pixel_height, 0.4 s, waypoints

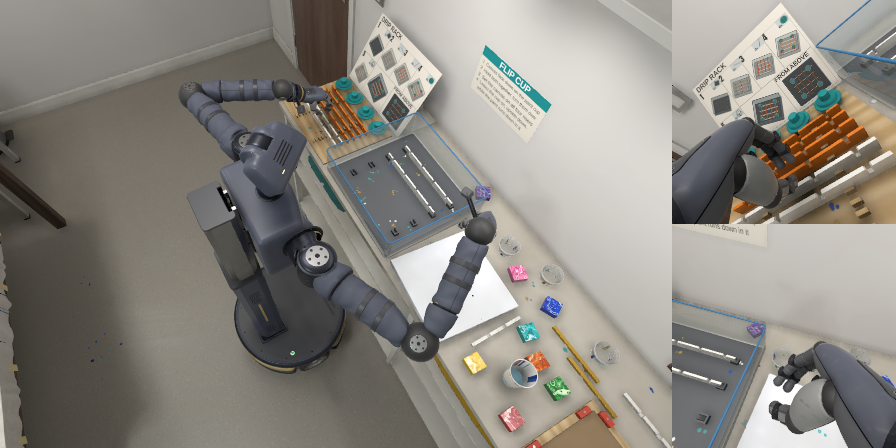R 391 1056 607, -28 89 37, 91 12 40, 18, tips 15 30 124, 23 63 126, 6 63 126, -10 40 66, -21 39 60. L -53 1170 1188, 23 97 12, -86 26 -45, 13, tips 15 -33 124, 23 -61 126, 6 -61 125, -10 -41 66, -21 -39 60. Base. Camera 1274, 0 87 50, 100 0 0

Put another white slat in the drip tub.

R465223218500500500501t500500500i500500500m500500500r500500500l500500500 L316112069500500500500t500499500i500500500m500500500r500501500l500500500 B500500500
